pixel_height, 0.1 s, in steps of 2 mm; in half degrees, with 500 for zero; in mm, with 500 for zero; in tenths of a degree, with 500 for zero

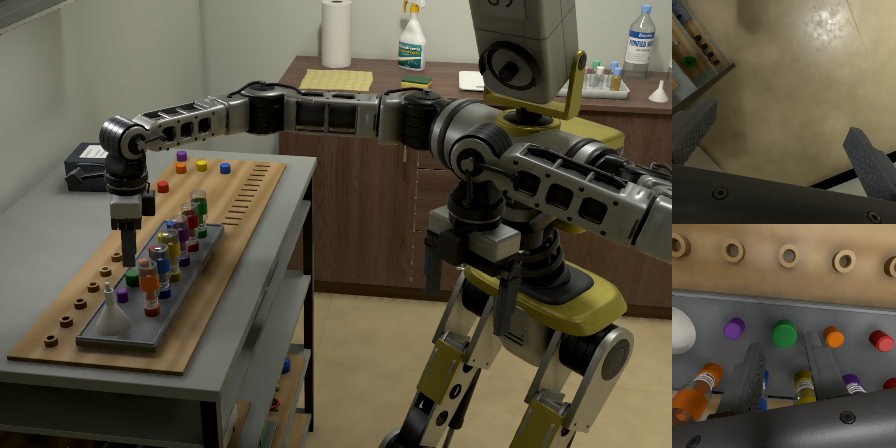R -345 650 1185, -7 100 -1, -18 -1 98, 34. L 174 547 868, 0 100 0, 63 0 -78, 110. Base. Camera 1607, 0 45 90, 100 -1 0

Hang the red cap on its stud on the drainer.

R128253478 B500500490
